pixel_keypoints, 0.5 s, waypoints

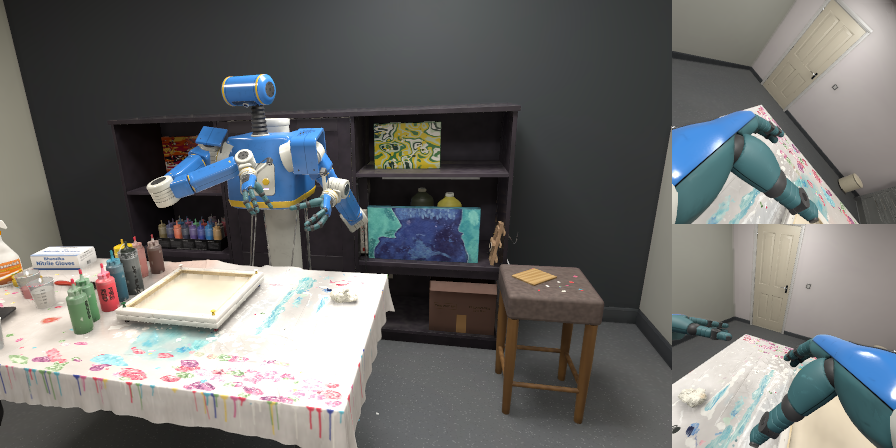R -257 -56 1514, 51 86 0, -29 18 -94, 96, tips 15 -12 123, 21 106 124, 4 106 125. L -115 -25 1391, -88 33 -35, -48 -50 73, 96, tips 15 12 123, 21 -106 124, 4 -106 125. Base. Camera 1435, -5 -96 -29

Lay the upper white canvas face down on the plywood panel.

R409442511423490514408494514t500500500i500500500 L496470500456475500471500500
